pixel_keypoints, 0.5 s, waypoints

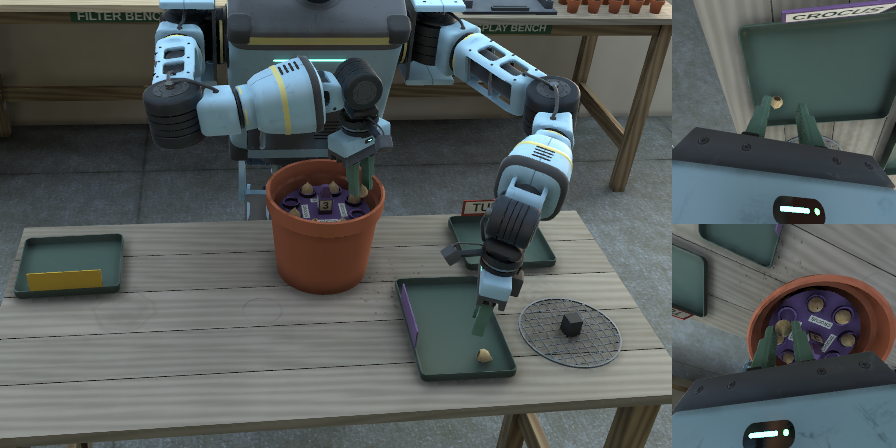R 45 -70 1520, 4 81 59, -75 42 -52, 22. L 246 166 1414, -16 81 56, 18 -54 82, 35. Base. Camera 1780, 5 -82 -58

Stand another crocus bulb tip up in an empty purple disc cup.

R528372511529450509516461509 L658581501647647501645678502 B499500500
